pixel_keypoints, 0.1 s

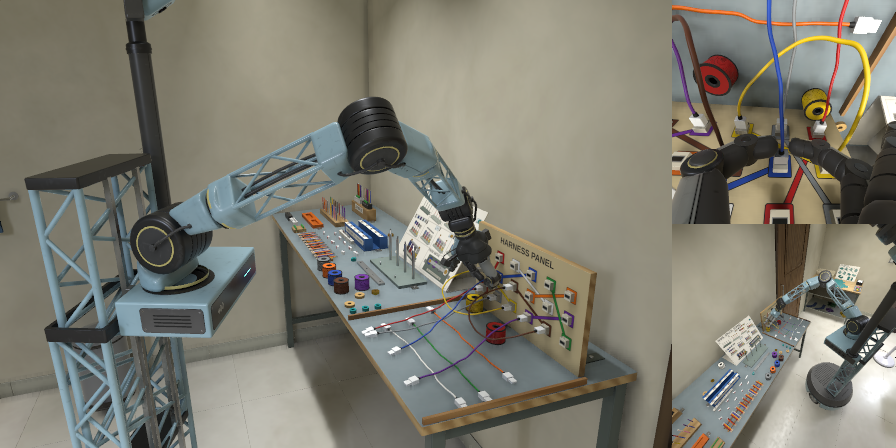R 436 169 1440, 42 80 42, -34 -29 89, 12, tips 0 -19 158, 30 125 156, 0 16 160, -30 125 157. Base. Camera 719, -4 -96 -29

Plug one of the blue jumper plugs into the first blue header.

R634537500649587503644582497t500503500i500500500m500495500r500500499 B500500500
